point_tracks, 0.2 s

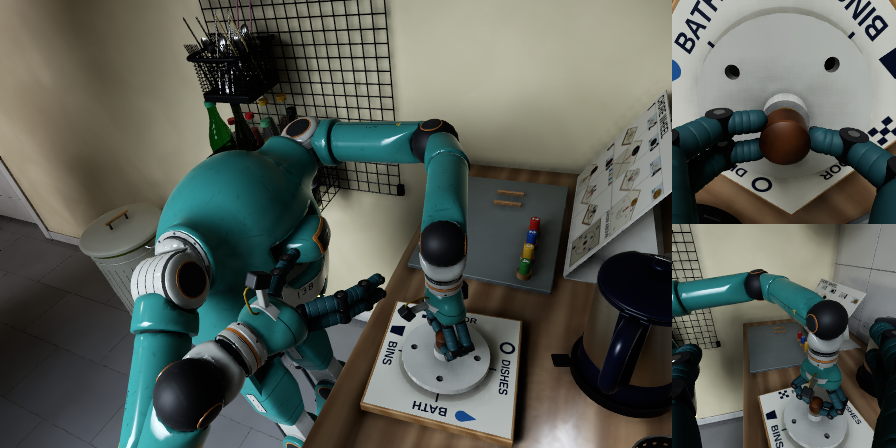R -8 66 632, 63 -48 61, 77 24 -59, 126, tips 0 -75 146, 12 74 147, -12 74 147. L 199 216 848, 15 79 59, -31 -53 79, 27, tips 0 24 129, 12 -19 131, -12 -20 131. Base. Camera 777, -15 -79 -59
0: (266.2, 325.7, 0.559)
1: (291.3, 255.8, 0.676)
2: (373.2, 288.8, 0.589)
3: (0.000, -0.075, 0.146)
4: (0.012, 0.074, 0.147)
5: (-0.012, 0.074, 0.147)
10: (443.0, 295.1, 0.778)
11: (437.9, 332.1, 0.867)
12: (450.4, 350.8, 0.830)
13: (0.000, 0.024, 0.129)
14: (0.012, -0.019, 0.131)
15: (-0.012, -0.020, 0.131)
base: (0.000, 0.000, 0.000)

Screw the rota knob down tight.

0: (265.9, 325.7, 0.559)
1: (291.1, 255.8, 0.676)
2: (373.0, 288.8, 0.589)
10: (442.5, 295.5, 0.778)
11: (436.1, 331.9, 0.868)
12: (450.5, 351.0, 0.830)
13: (0.000, 0.026, 0.129)
14: (0.012, -0.021, 0.131)
15: (-0.012, -0.021, 0.131)
